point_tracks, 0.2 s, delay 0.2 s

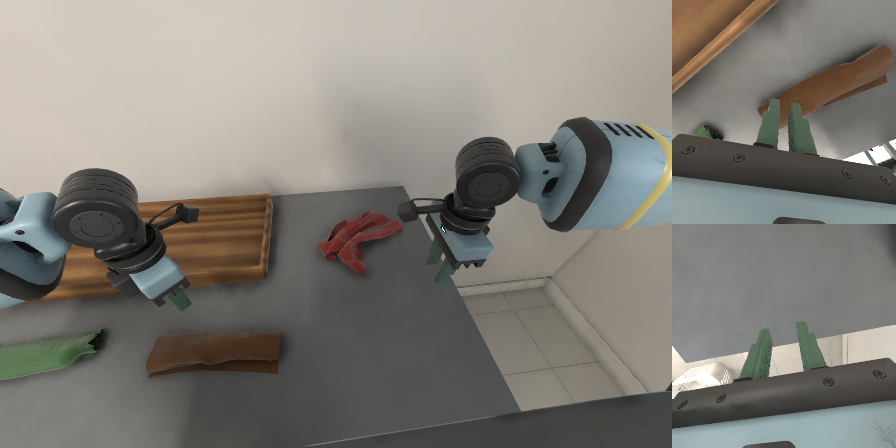R 191 82 473, -1 71 70, -13 -70 71, 30. L -270 130 436, 0 71 70, 77 45 -46, 12. Base. Head -7 45. Camera 510, 0 -71 -70
0: (459.7, 220.3, 0.389)
1: (442.6, 277.9, 0.456)
2: (431.6, 256.1, 0.491)
10: (140.9, 254.8, 0.352)
11: (182.9, 303.8, 0.429)
12: (173.9, 292.9, 0.443)
base: (0.000, 0.000, 0.000)
head: (-0.120, 0.779)

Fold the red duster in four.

0: (435.1, 221.6, 0.404)
1: (422.6, 277.5, 0.471)
2: (411.7, 253.7, 0.509)
10: (163.0, 253.7, 0.353)
11: (200.9, 309.8, 0.421)
12: (191.7, 285.4, 0.454)
head: (-0.118, 0.779)
